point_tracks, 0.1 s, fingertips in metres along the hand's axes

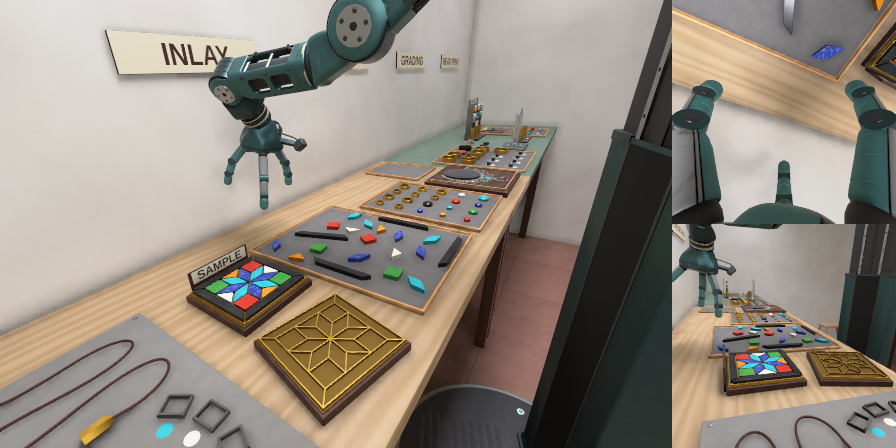R -180 -89 760, -13 86 50, -68 28 -67, 148, tips 0 -84 153, 73 42 153, -73 42 153. Base. Camera 352, -5 -91 -41
0: (260.4, 135.7, 0.701)
1: (287.1, 179.0, 0.817)
2: (227.6, 193.5, 0.704)
3 thumb: (0.000, -0.084, 0.153)
4 index: (0.073, 0.042, 0.153)
5 middle: (-0.073, 0.042, 0.153)
base: (0.000, 0.000, 0.000)

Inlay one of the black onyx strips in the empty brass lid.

0: (260.5, 135.9, 0.701)
1: (287.2, 179.2, 0.817)
2: (227.7, 193.6, 0.704)
3 thumb: (0.000, -0.082, 0.153)
4 index: (0.071, 0.041, 0.153)
5 middle: (-0.071, 0.041, 0.153)
